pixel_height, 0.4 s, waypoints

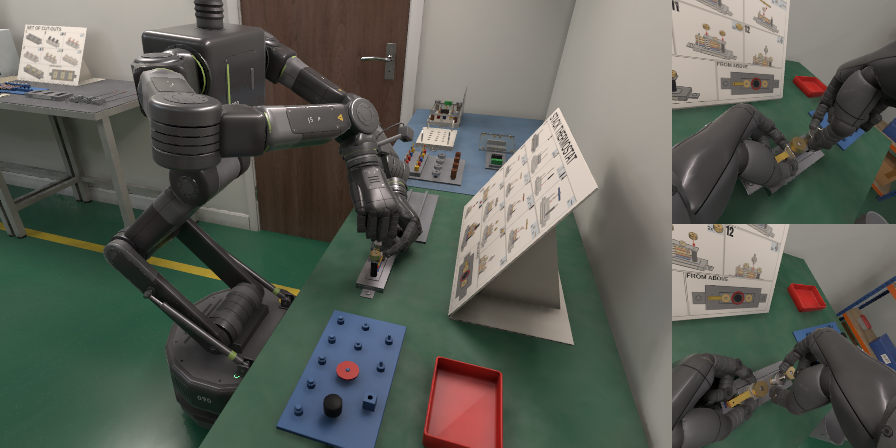R 85 418 669, 0 100 0, 35 0 -94, 11, tips 15 28 125, 15 65 125, 7 43 74, -10 40 65, -22 39 59. L 98 457 699, -55 47 -69, -78 0 62, 6, tips 16 -32 125, 16 -61 125, 7 -44 66, -10 -42 58, -22 -41 53. Base. Camera 491, 1 50 87, 100 -1 0

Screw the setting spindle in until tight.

R379239073501457501501t500500500i500500500m500500500r500500501l501500500 L383248034500500500494t500493498i500503499m500500500r500500500l500500500 B500500500
